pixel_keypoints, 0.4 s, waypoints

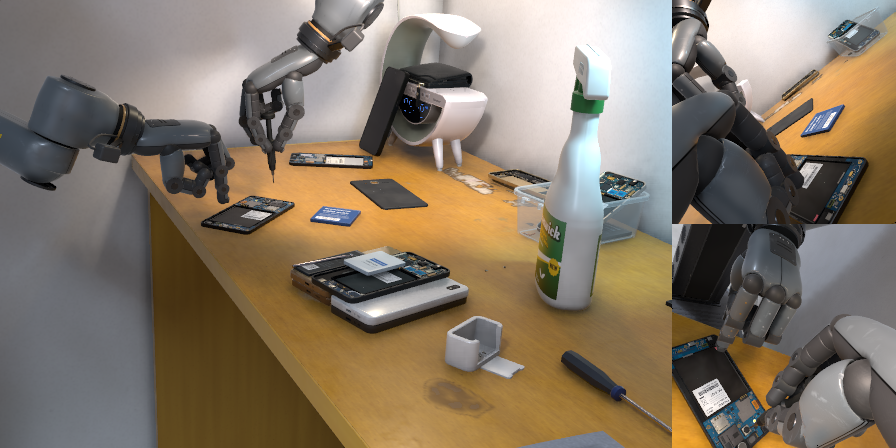R -89 -114 1188, -4 94 33, -100 -2 -6, 0, tips 17 38 123, 24 54 124, 6 55 124, -14 43 56. L -156 -41 1140, 39 77 50, -79 56 -24, 0, tips 25 -42 81, 24 -48 124, 6 -44 75, -13 -40 67. Base. Camera 377, 4 -95 -32

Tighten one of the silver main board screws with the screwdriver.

R437249500441378503431381497t503523490i499489495m500485492r500500500 L339352502376470502388458502t499499499i500500500m500500501r500500500 B500500500
